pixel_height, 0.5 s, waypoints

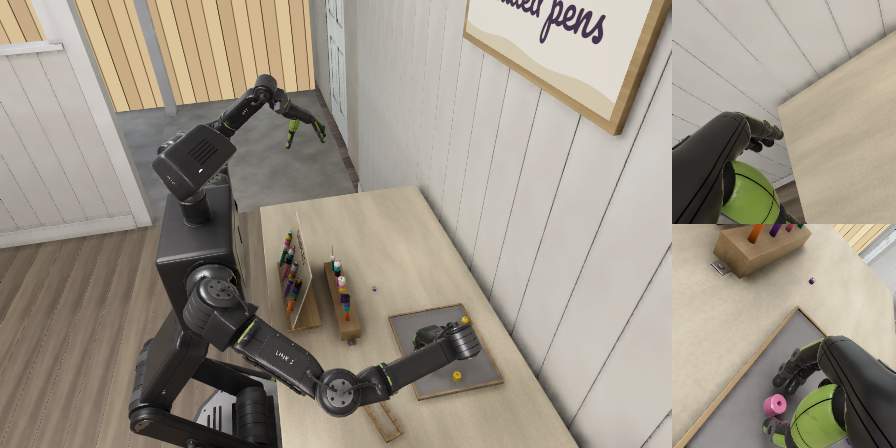R 192 1005 694, 0 100 0, -35 0 94, 30, tips 15 24 124, 24 69 125, 6 69 125, -10 41 66, -22 39 60. L -132 688 1325, 0 100 0, -95 0 -30, 96, tips 15 12 123, 21 -106 124, 4 -106 125, -13 -107 122, -28 -104 102. Base. Camera 1035, -3 62 79, 100 5 0

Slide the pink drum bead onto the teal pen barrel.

R425359025500500501490t500505500i500495500m500495500r500500500l500500500 L305141347500500500500t500500500 B499500500
